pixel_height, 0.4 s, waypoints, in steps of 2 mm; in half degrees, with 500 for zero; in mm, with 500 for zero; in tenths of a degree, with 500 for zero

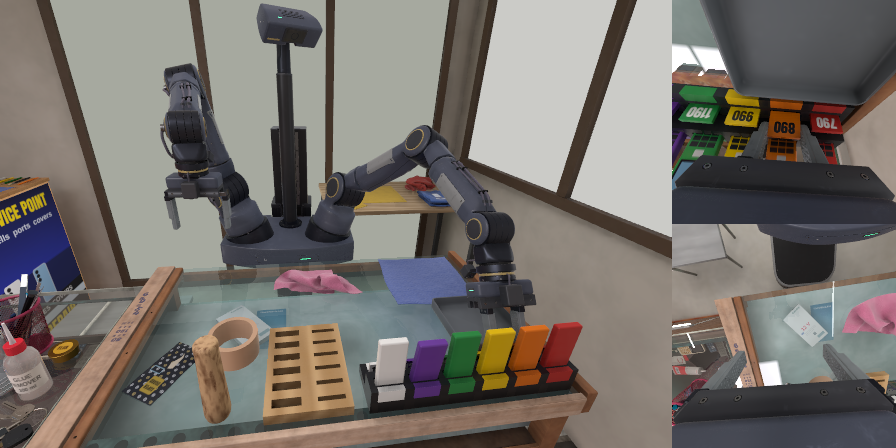R -319 304 690, 0 100 0, 100 0 8, 110. L 327 433 437, 7 82 -57, 99 0 13, 43. Base. Camera 1405, 1 40 92, 100 -2 0

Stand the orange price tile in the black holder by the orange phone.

R201222551500500500500 L506348483500500500495
